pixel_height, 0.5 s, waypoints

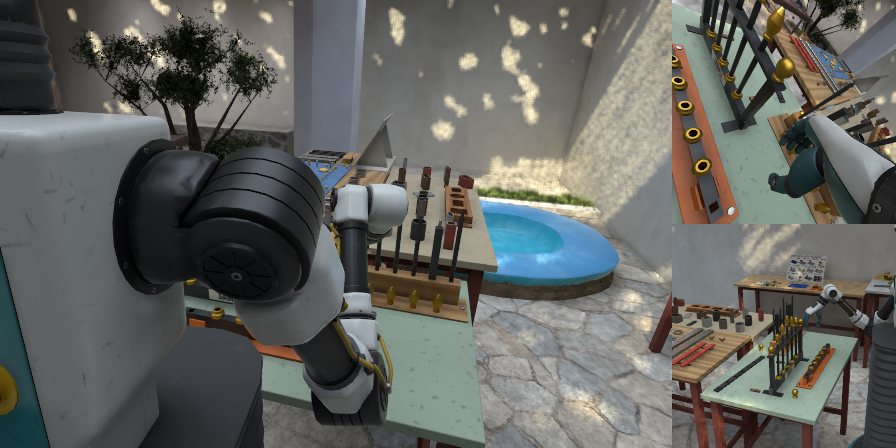R 52 422 752, 3 100 1, -36 0 93, 45, tips 15 17 124, 21 77 125, 4 77 125, -12 79 122, -27 80 109. Base. Camera 585, 1 38 93, 100 -4 0

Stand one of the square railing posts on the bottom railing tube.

R410217264502543490494t500503500i500496500m500497500r500495500l500497500
